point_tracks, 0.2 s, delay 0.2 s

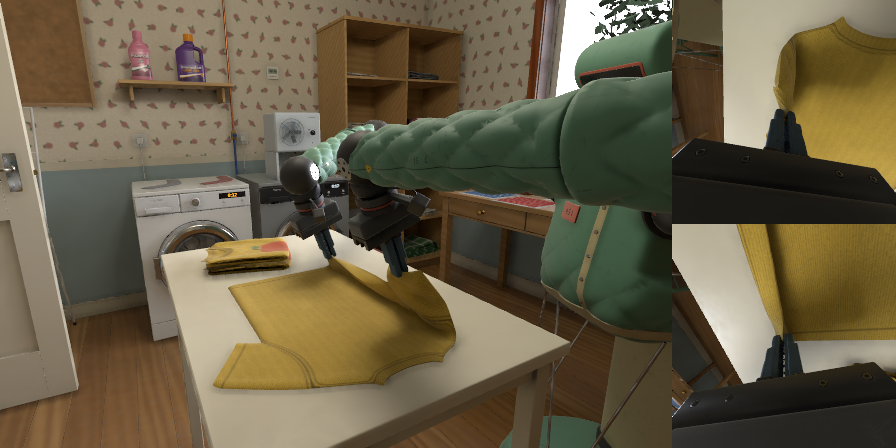R -16 71 942, 32 87 38, -82 46 -35, 4. L 112 78 680, 32 87 38, -82 46 -34, 3. Camera 343, -2 -97 -24
0: (311.6, 209.0, 0.896)
1: (332.4, 249.5, 0.946)
2: (324.3, 254.2, 0.938)
10: (379.1, 207.2, 0.634)
11: (392.7, 270.1, 0.676)
12: (402.8, 263.5, 0.684)

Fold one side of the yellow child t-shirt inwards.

0: (299.7, 213.3, 0.886)
1: (324.5, 251.8, 0.938)
2: (317.9, 256.4, 0.932)
10: (347.1, 221.2, 0.610)
11: (369.8, 281.5, 0.657)
12: (378.5, 274.7, 0.663)
